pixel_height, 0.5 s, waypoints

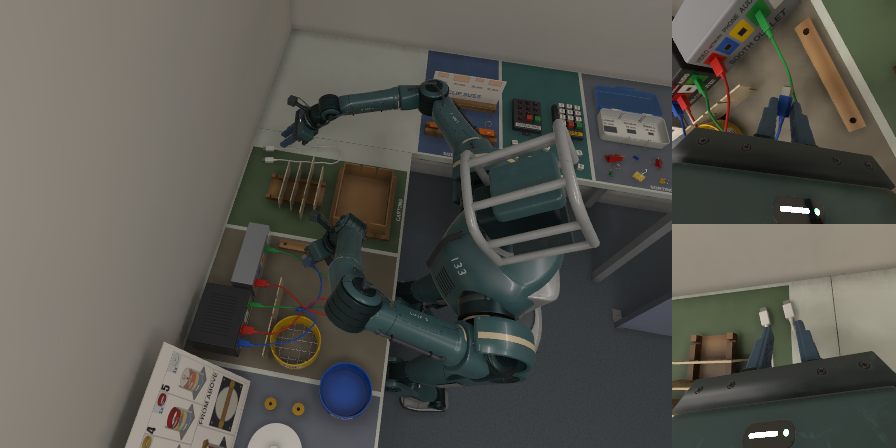R -118 1152 978, -67 74 3, 4 0 100, 31. L -24 1147 542, -47 88 -1, 74 40 54, 18. Base. Camera 1221, 3 87 50, 100 -4 0

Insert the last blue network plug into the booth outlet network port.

R284138069 L286270064492435522482 B500500500
